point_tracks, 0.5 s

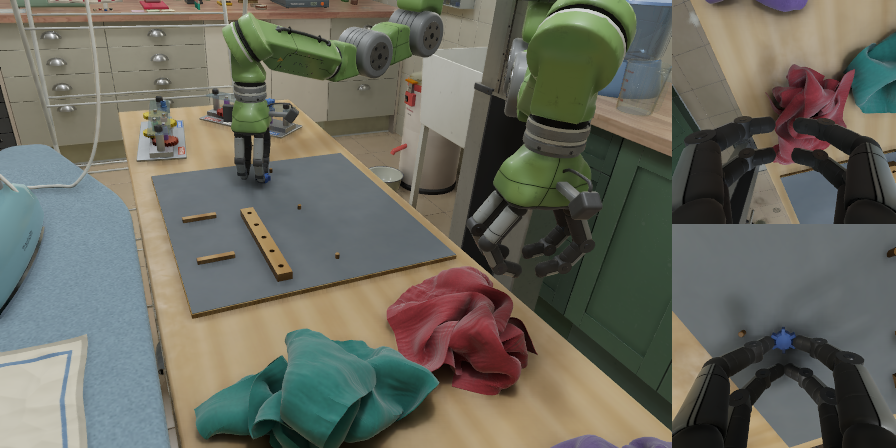R -165 -105 1028, -4 87 49, -5 49 -87, 20, tips 18 -18 146, 18 18 146, -18 7 147, -18 -7 147. L 215 51 597, -5 87 49, -99 1 -10, 17, tips 18 16 131, 18 -16 131, -18 -16 130, -18 16 130. Base. Camera 454, 4 -87 -49
0: (250.3, 112.8, 0.969)
1: (254.6, 167.0, 1.046)
2: (250.9, 175.0, 1.011)
3: (0.018, -0.018, 0.146)
4: (0.018, 0.018, 0.146)
5: (-0.018, 0.007, 0.147)
6: (-0.018, -0.007, 0.147)
10: (544.2, 172.4, 0.538)
11: (503.7, 267.0, 0.595)
12: (533.8, 266.5, 0.599)
13: (0.018, 0.016, 0.131)
14: (0.018, -0.016, 0.131)
15: (-0.018, -0.016, 0.130)
16: (-0.018, 0.016, 0.130)
base: (0.000, 0.000, 0.000)

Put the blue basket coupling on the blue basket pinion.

0: (250.3, 112.8, 0.969)
1: (253.8, 168.8, 1.038)
2: (251.7, 173.2, 1.019)
3: (0.018, -0.011, 0.144)
4: (0.018, 0.008, 0.144)
5: (-0.018, 0.000, 0.143)
6: (-0.018, 0.002, 0.142)
10: (544.1, 172.4, 0.538)
11: (503.7, 266.9, 0.595)
12: (533.8, 266.5, 0.599)
